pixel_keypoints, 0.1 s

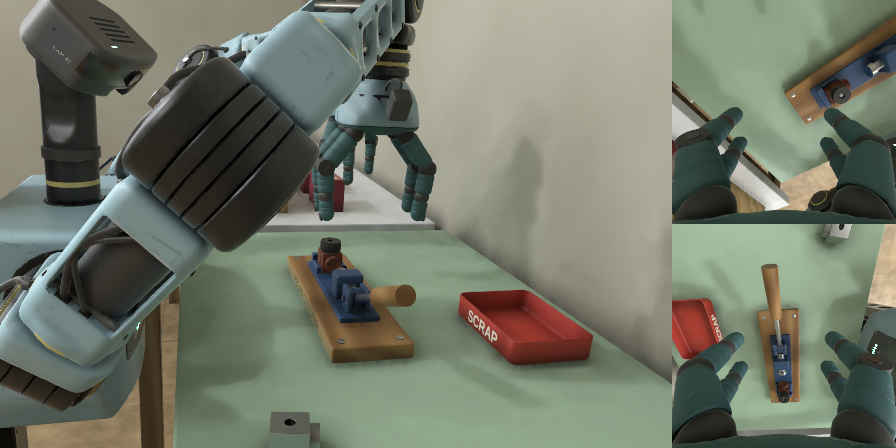R 37 -22 613, -6 96 27, -98 0 -20, 84, tips 19 -49 131, 19 51 131, -19 51 131, -19 -51 131. L 20 -89 915, -6 96 28, -37 24 -90, 85, tips 19 50 131, 19 -51 131, -19 -51 131, -19 51 131. Base. Camera 1186, 6 -96 -27

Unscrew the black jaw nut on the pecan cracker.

R540312501567478502494478501t500511500i500489500m500489500r500512500 L514312469487431494530426446t500489500i500511500m500511500r500489500 B500500500
